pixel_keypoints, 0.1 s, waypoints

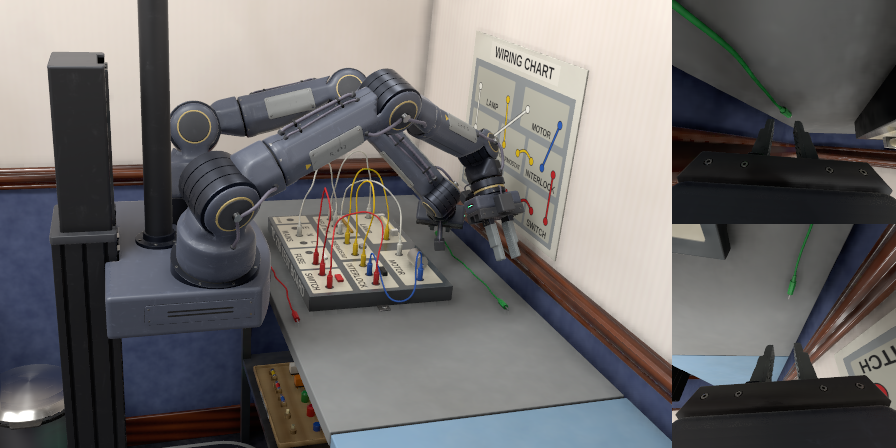R 343 58 1574, 24 95 -18, 88 -13 46, 28. L 259 6 1952, 12 28 95, -98 -12 16, 28. Base. Camera 750, 6 -93 -37

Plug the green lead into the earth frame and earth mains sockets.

R653456500 L603484508593504507612508507 B500501500
